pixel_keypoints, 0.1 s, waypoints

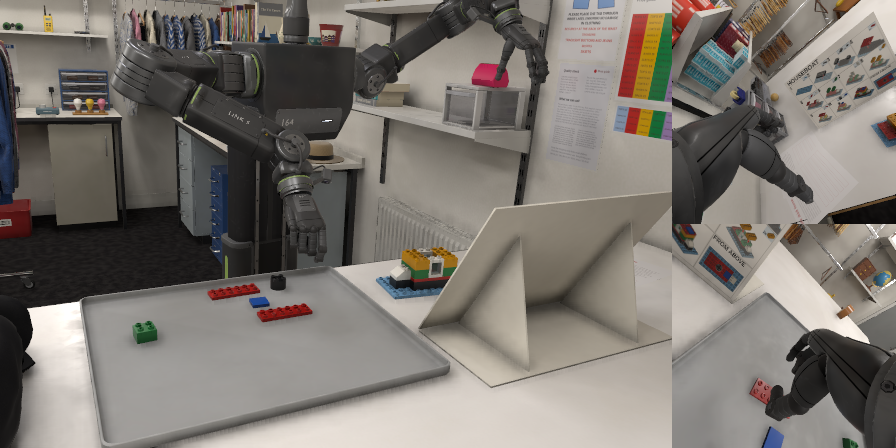R -45 63 1044, -4 95 30, 41 29 -87, 24, tips 13 14 91, 13 65 91, 5 36 63, -8 34 55, -18 33 51. L 401 -324 1282, -5 96 29, -59 -26 76, 81, tips 13 10 103, 18 -89 104, 3 -89 105, -11 -90 102, -24 -88 86. Base. Camera 471, 5 -95 -29

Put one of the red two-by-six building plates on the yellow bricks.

R450499488445589486452601490t500500500i500500500m500500500l500500500 L686196500660279500698283500 B500500500
